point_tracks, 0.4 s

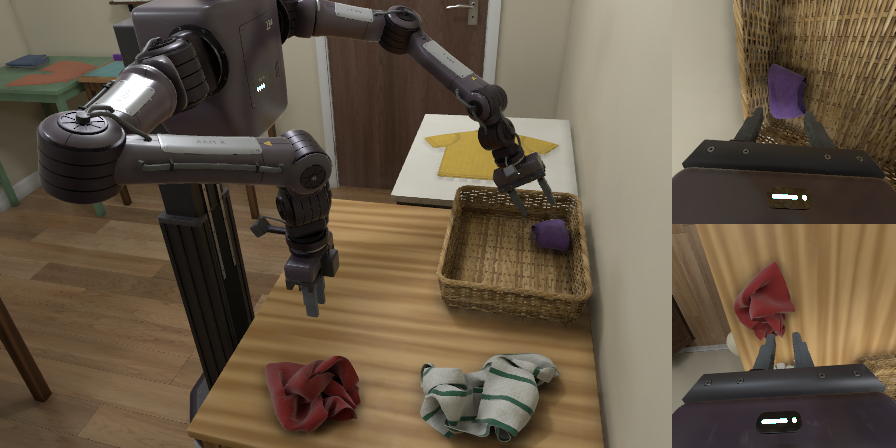R -35 138 949, 7 83 55, 30 -54 78, 24. L 487 -47 1320, 56 76 31, -77 35 53, 59. Base. Camera 820, -8 -84 -54
0: (307.8, 246.8, 0.883)
1: (310.5, 310.9, 0.932)
2: (318.9, 294.3, 0.966)
10: (513.2, 163.9, 1.282)
11: (520.5, 209.3, 1.341)
12: (551.9, 197.4, 1.299)
base: (0.000, 0.000, 0.000)

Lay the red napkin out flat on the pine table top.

0: (302.4, 253.4, 0.893)
1: (305.3, 317.5, 0.940)
2: (313.8, 298.9, 0.979)
10: (487.5, 141.3, 1.264)
11: (491.4, 188.9, 1.326)
12: (523.4, 178.6, 1.286)
